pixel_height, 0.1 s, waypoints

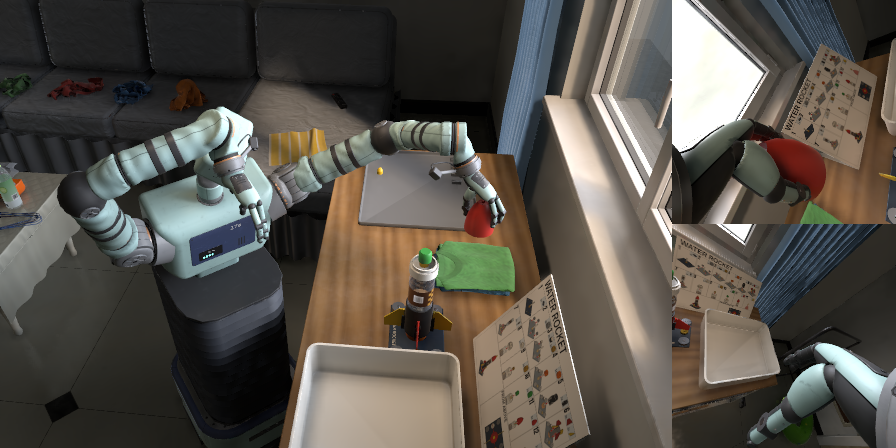R -191 762 934, -1 100 0, 54 0 -84, 81, tips 13 -10 103, 18 89 104, 3 90 105. L 323 866 1072, 0 100 1, -81 0 59, 57, tips 12 -7 105, 18 -77 106, 4 -77 105. Base. Camera 1242, -1 63 77, 100 2 0

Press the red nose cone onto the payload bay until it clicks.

R252222480500500500500 L453230370499499500485t501475496i499513500m501512499 B501499500
